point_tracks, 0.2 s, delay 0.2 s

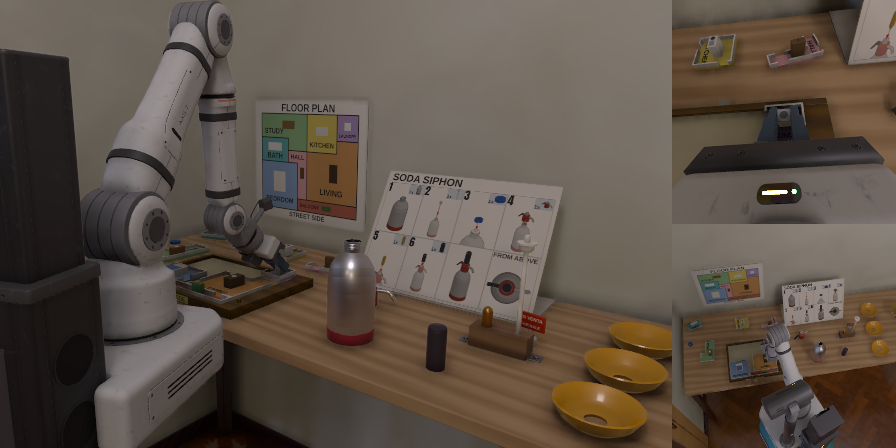R -135 99 1296, 44 50 74, 81 14 -57, 17. Base. Camera 422, 2 -98 -21
0: (251.4, 240.4, 1.207)
1: (273.3, 262.7, 1.307)
2: (284.8, 265.5, 1.286)
base: (0.000, 0.000, 0.000)

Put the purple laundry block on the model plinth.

0: (252.8, 244.3, 1.208)
1: (277.2, 267.0, 1.303)
2: (283.4, 268.6, 1.292)
base: (0.000, 0.000, 0.001)
